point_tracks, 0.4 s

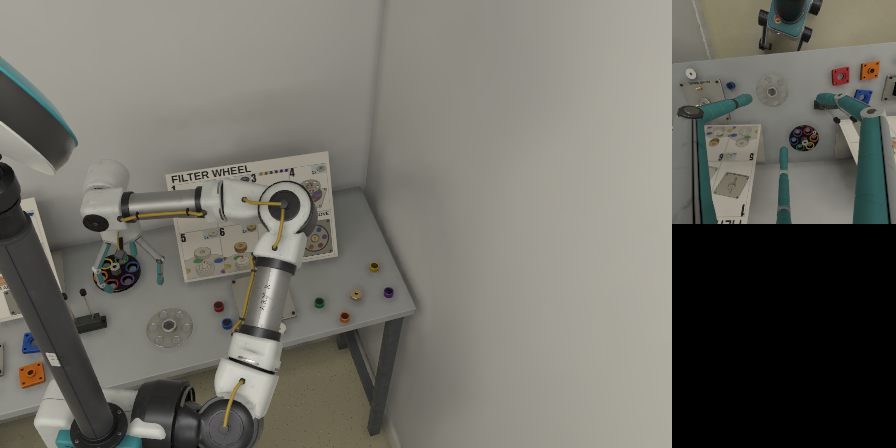R -453 112 1562, -3 65 76, -95 -25 17, 110, tips 0 -61 200, 54 31 200, -54 31 200. Base. Camera 1531, 4 -64 -76
0: (123.3, 238.8, 1.471)
1: (160.3, 280.1, 1.551)
2: (107.8, 265.1, 1.573)
3: (0.000, -0.061, 0.200)
4: (0.054, 0.031, 0.200)
5: (-0.054, 0.031, 0.200)
base: (0.000, 0.000, 0.000)

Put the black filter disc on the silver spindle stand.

0: (112.4, 229.5, 1.568)
1: (138.6, 269.7, 1.646)
2: (107.0, 253.5, 1.673)
3: (0.000, -0.041, 0.200)
4: (0.037, 0.022, 0.200)
5: (-0.037, 0.022, 0.200)
